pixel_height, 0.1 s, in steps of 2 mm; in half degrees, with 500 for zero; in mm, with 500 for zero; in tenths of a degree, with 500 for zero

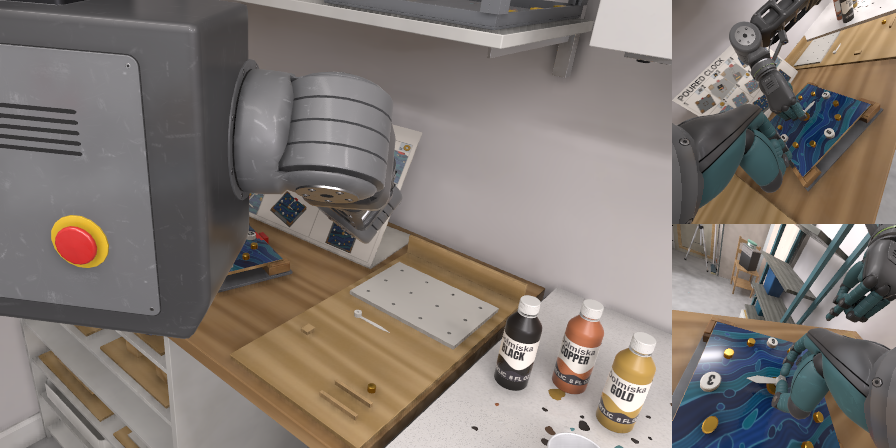R -226 566 1048, -1 100 -5, -99 -2 -12, 4, tips 19 31 107, 21 54 109, 7 45 62, -10 43 56. L -364 488 1062, 0 100 1, -96 0 -28, 0, tips 21 -44 80, 18 -48 125, 7 -44 74, -10 -40 66. Base. Camera 1522, 3 45 89, 100 -6 0

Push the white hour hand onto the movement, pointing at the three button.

R207237474500500500497t501503497i500492495m500500500r500500500 L138192517t500500500i500500500m500500500r500500501 B500500500
